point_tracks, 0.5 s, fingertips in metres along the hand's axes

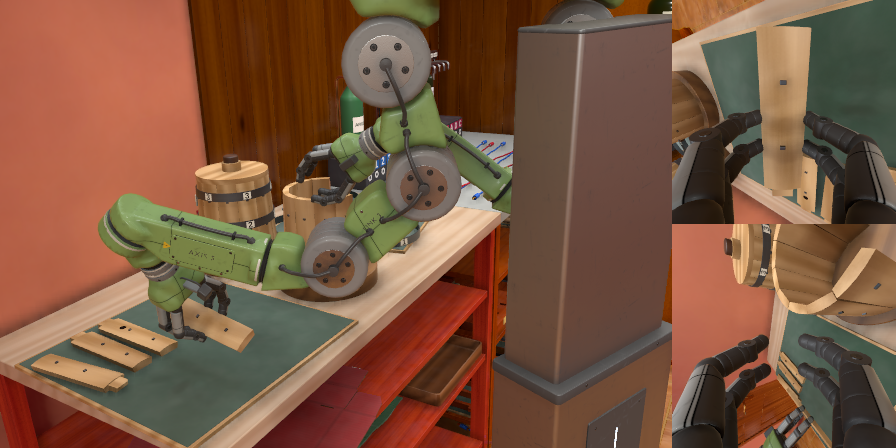R -46 -80 1317, -72 43 54, 59 79 15, 31, tips 18 -23 147, 18 24 147, -18 24 146, -18 -24 146. L -232 168 1149, 28 66 70, -55 70 -45, 39, tips 18 26 146, 18 -29 146, -18 -29 146, -18 27 146. Base. Camera 643, -5 -94 -34
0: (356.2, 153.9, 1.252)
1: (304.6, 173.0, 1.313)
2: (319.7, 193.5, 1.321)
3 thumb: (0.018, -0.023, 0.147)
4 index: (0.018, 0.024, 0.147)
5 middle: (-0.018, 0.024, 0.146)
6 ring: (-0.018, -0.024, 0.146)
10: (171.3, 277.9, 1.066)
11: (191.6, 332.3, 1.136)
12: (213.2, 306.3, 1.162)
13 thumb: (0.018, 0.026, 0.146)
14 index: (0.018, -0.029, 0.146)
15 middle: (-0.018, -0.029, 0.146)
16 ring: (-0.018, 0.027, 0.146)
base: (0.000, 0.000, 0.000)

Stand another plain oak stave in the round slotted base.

0: (362.5, 240.6, 1.193)
1: (301.2, 241.3, 1.239)
2: (316.2, 251.3, 1.277)
3 thumb: (0.018, -0.023, 0.146)
10: (196.6, 255.7, 1.136)
11: (228.8, 282.3, 1.237)
12: (241.1, 262.3, 1.239)
13 thumb: (0.018, 0.002, 0.137)
14 index: (0.018, 0.007, 0.132)
15 middle: (-0.018, 0.007, 0.132)
16 ring: (-0.018, -0.007, 0.132)
